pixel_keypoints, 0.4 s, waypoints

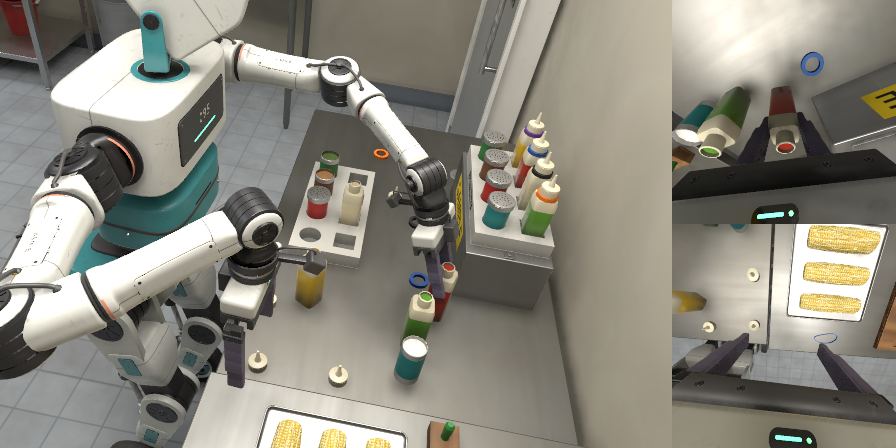R -132 185 868, -11 75 66, -21 63 -75, 128. L 227 127 1178, 22 83 51, 46 -55 70, 48. Base. Camera 1780, 11 -75 -66

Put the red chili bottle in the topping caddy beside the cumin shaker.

R417598501 L601507488612566486603590492
